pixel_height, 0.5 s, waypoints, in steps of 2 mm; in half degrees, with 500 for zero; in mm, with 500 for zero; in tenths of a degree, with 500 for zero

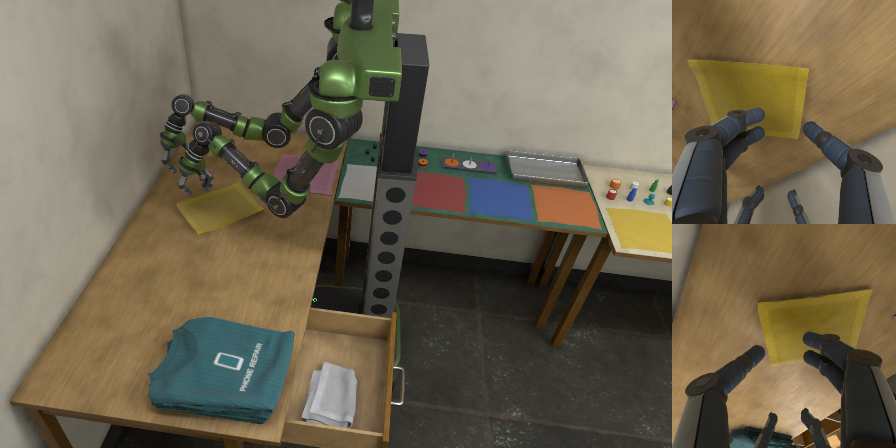R -524 1167 1659, 15 99 -7, 83 -9 56, 42, tips 0 -30 146, 12 29 147, -12 29 147. L -441 1168 1527, 0 99 15, -84 8 -54, 42, tips 0 30 146, 12 -29 147, -12 -29 147. Base. Camera 2113, 3 65 76, 100 -5 0

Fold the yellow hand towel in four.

R181165473500500500499t500500500i500500500m500500500 L196187473500500500499t500501500i500500500m500500500 B502498515
